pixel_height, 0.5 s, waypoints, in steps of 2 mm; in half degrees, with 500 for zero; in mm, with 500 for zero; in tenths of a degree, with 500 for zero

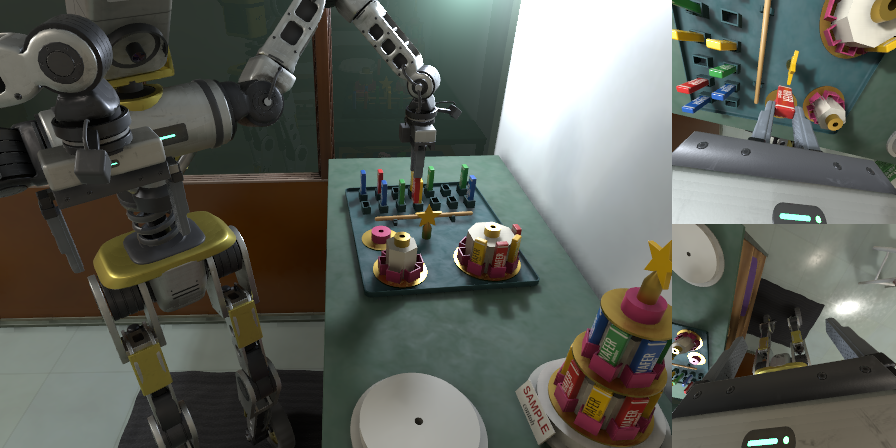R -244 305 438, 0 100 0, -82 0 -57, 110. L 182 505 1002, 0 100 0, 7 0 -100, 26. Base. Camera 1525, -1 55 84, 100 2 0

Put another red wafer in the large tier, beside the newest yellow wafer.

R130240610 L471194507500500500498 B500500500
